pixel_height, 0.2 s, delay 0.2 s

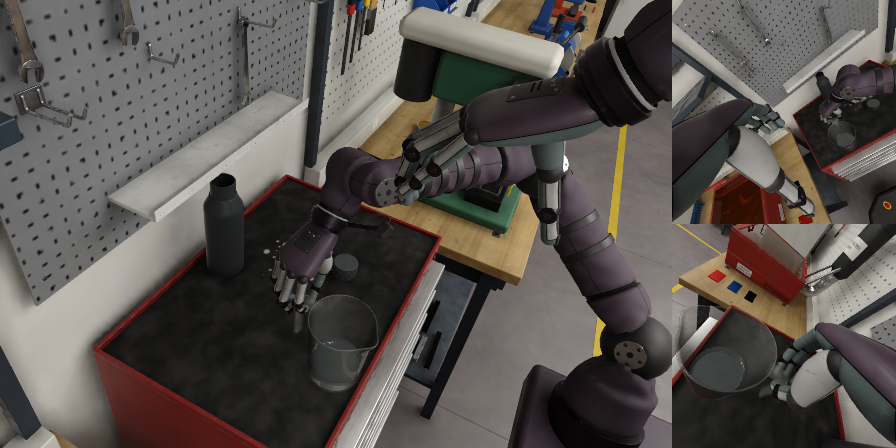R 30 697 599, -1 100 0, -62 -1 -79, 9, tips 16 31 138, 21 52 139, 4 58 140, -12 51 136, -27 54 121. L 175 287 381, 0 100 0, 89 0 -45, 114, tips 15 24 137, 21 -109 141, 4 -109 141, -13 -110 136, -28 -111 118. Camera 826, 8 65 76, 99 -12 0

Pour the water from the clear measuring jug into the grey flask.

R318291130500554500491t499503500i500500500m501495498r500501500l500501500 L481207539500500500500
